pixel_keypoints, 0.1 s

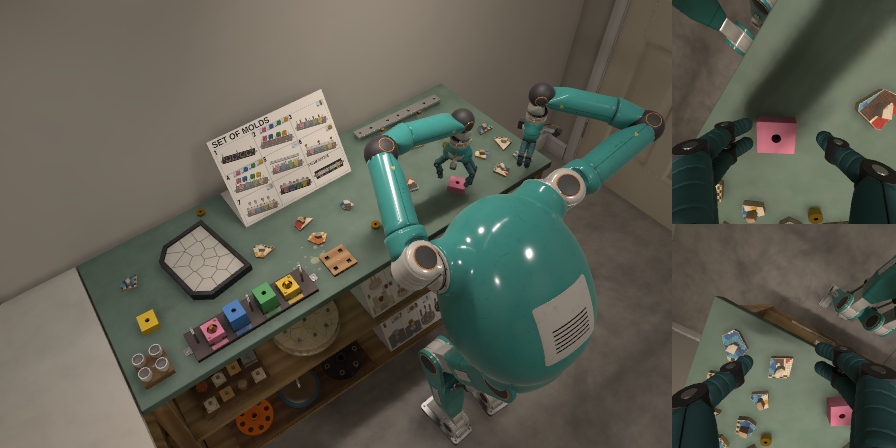R 612 -223 1760, 8 64 76, -42 71 -56, 67, tips 0 -43 145, 12 42 147, -12 42 147. L 383 -150 1776, 7 65 76, -92 -25 29, 70, tips 0 44 145, 12 -42 147, -12 -42 147. Base. Camera 1354, -7 -64 -76

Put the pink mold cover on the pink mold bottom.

R695352500691381501685411498t500500500i500500500m500500500 L625384505606420506636430504t500500501i500499500m500499500 B500500500
